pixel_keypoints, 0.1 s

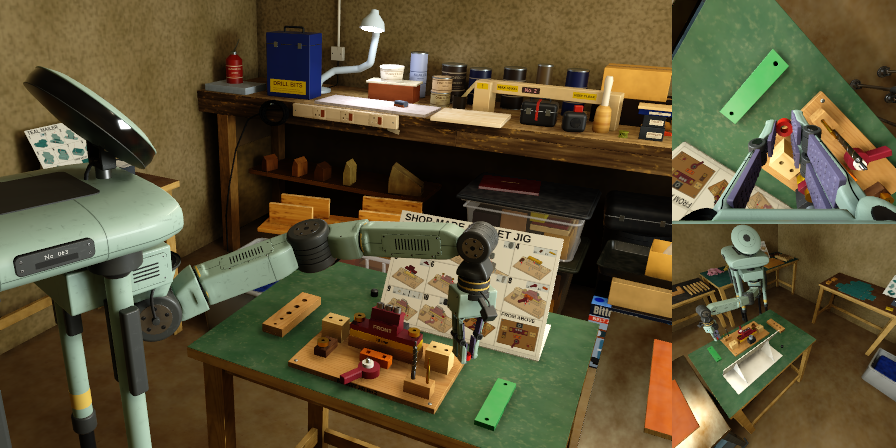R 274 264 1329, -1 93 36, -97 8 -24, 18. Base. Camera 1691, 2 -93 -36

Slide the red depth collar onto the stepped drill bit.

R617587499617663497607664502 B500500500
